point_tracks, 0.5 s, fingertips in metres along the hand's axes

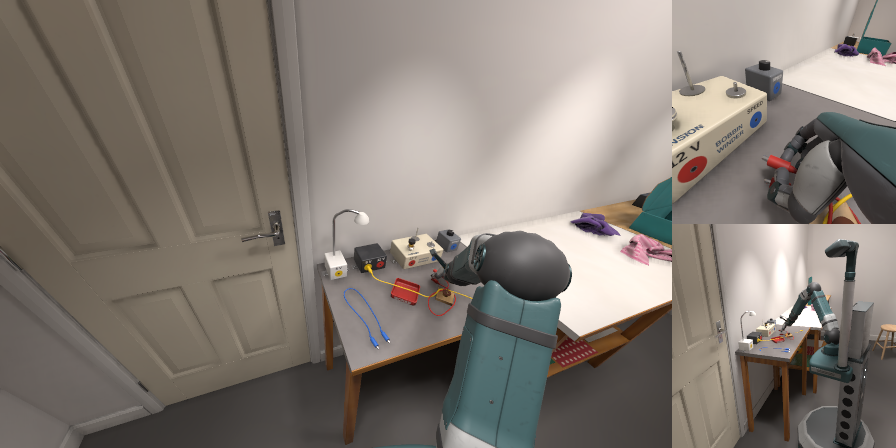R 387 197 864, -30 45 84, 89 -19 42, 0, tips 17 36 105, 19 58 107, 6 44 68. Base. Camera 664, 0 -84 -54
0: (459.3, 264.9, 0.764)
1: (433.5, 274.8, 0.860)
2: (437.2, 273.3, 0.869)
3 thumb: (0.017, 0.036, 0.105)
4 index: (0.019, 0.058, 0.107)
5 middle: (0.006, 0.044, 0.068)
base: (0.000, 0.000, 0.000)

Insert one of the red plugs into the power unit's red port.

0: (471.1, 252.8, 0.668)
1: (438.3, 263.4, 0.764)
2: (442.6, 263.2, 0.772)
3 thumb: (0.019, 0.045, 0.101)
4 index: (0.020, 0.047, 0.102)
5 middle: (0.006, 0.044, 0.063)
